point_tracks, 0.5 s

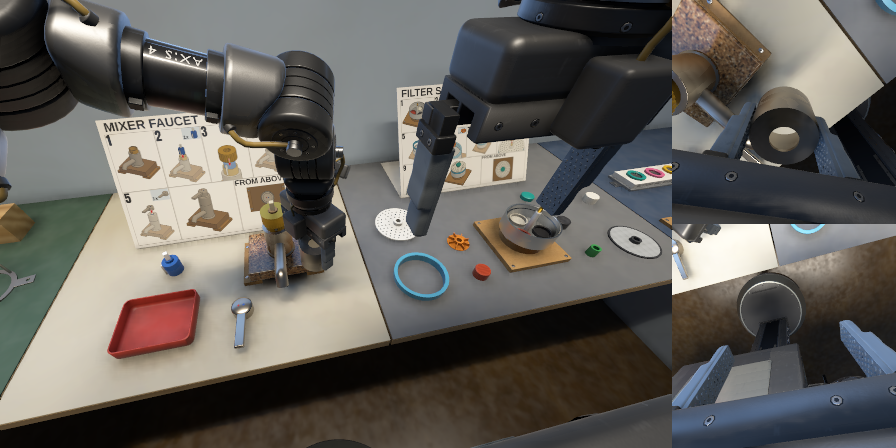R 122 -14 223, 0 70 71, 98 -14 14, 110. L -38 51 514, 0 70 71, 68 53 -52, 57. Base. Camera 541, 0 -70 -71
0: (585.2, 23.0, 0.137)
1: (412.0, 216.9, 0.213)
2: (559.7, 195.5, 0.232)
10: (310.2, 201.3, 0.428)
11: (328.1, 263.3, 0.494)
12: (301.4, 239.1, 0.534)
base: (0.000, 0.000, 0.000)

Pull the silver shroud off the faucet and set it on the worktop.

0: (585.1, 23.3, 0.138)
1: (412.2, 216.8, 0.214)
2: (559.6, 195.5, 0.232)
10: (328.0, 256.5, 0.483)
11: (337.1, 306.2, 0.548)
12: (321.8, 280.6, 0.589)
